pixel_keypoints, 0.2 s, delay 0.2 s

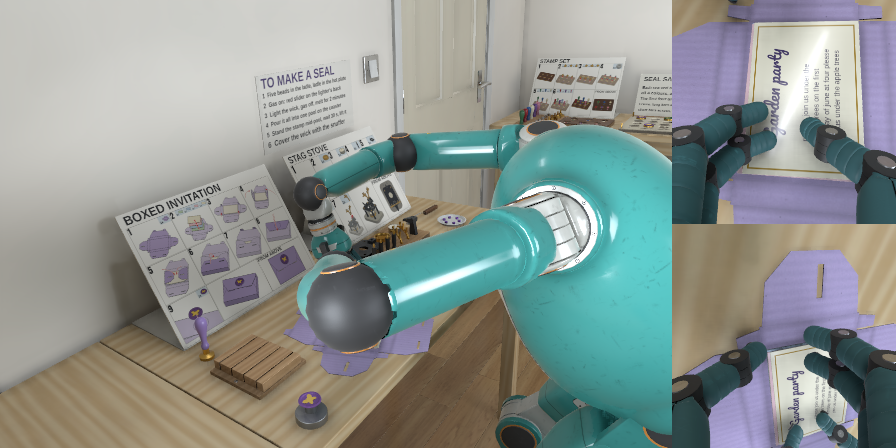R 28 146 1153, 35 90 26, 90 -25 -36, 28, tips 0 -22 145, 12 23 146, -12 23 147. L 28 207 1042, 12 54 83, 97 13 -22, 20, tips 0 21 146, 12 -20 147, -12 -13 144. Base. Camera 607, -7 -93 -37

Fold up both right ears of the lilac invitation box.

R494522498501596499523589497t500498500i500500500m500501500 L508623504527664501504659503t500501500i500500500m500499502 B500500500
